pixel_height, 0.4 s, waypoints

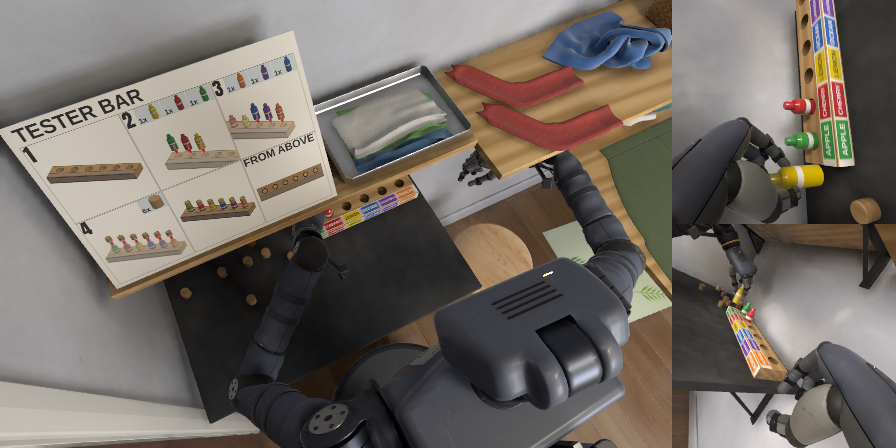R 356 1013 614, -51 85 -10, -86 -50 13, 10, tips 15 29 124, 15 65 125, 6 43 74, -10 40 66, -21 39 60. L -98 989 460, -52 82 25, -44 0 -90, 10, tips 15 -30 124, 16 -65 125, 7 -45 63, -10 -43 56, -22 -42 50. Base. Camera 1085, 0 90 43, 100 0 0

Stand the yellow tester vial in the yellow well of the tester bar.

R466179073t500501500i500499500m500500499l500500500 L340213096503505500490t501490498i501510497m500500500r500501500l500500500 B500500500
